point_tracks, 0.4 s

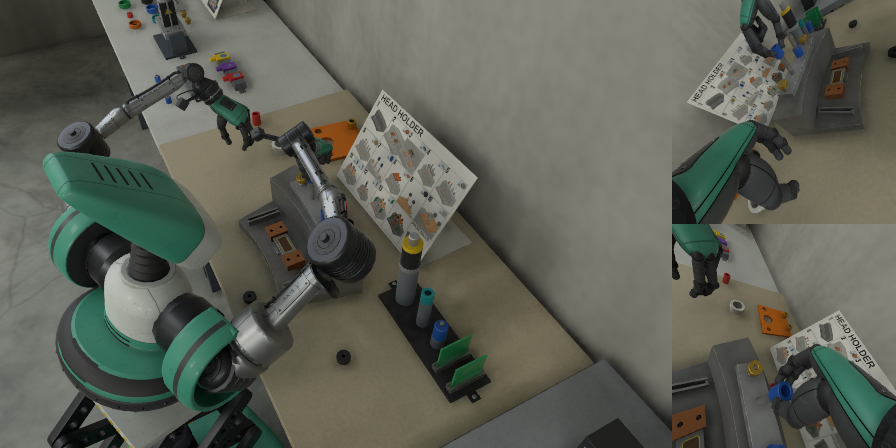R -67 -130 1395, 0 66 75, 30 -72 63, 18, tips 14 31 124, 24 62 125, 6 66 125, -10 43 56, -22 42 51. L -277 -228 1557, 1 67 74, -95 -23 22, 36, tips 15 -21 124, 24 -72 125, 6 -72 125, -10 -41 65, -22 -40 59. Base. Camera 1168, -1 -67 -74
0: (306.6, 134.1, 1.305)
1: (305.9, 176.4, 1.383)
2: (310.9, 166.5, 1.407)
3: (0.014, 0.031, 0.124)
4: (0.024, 0.062, 0.125)
5: (0.006, 0.066, 0.125)
6: (-0.010, 0.043, 0.056)
7: (-0.022, 0.042, 0.051)
10: (229.9, 106.2, 1.469)
11: (227.2, 139.7, 1.564)
12: (245.2, 143.7, 1.551)
13: (0.015, -0.021, 0.124)
14: (0.024, -0.072, 0.125)
15: (0.006, -0.072, 0.125)
16: (-0.010, -0.041, 0.065)
17: (-0.022, -0.040, 0.059)
base: (0.000, 0.000, 0.000)

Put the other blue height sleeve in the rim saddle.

0: (306.6, 136.3, 1.310)
1: (306.9, 176.4, 1.393)
2: (309.9, 170.4, 1.408)
3: (0.017, 0.053, 0.116)
4: (0.022, 0.052, 0.122)
5: (0.006, 0.053, 0.119)
10: (229.9, 106.2, 1.469)
11: (227.1, 139.8, 1.564)
12: (245.3, 143.8, 1.551)
13: (0.015, -0.022, 0.124)
14: (0.024, -0.073, 0.125)
16: (-0.010, -0.041, 0.066)
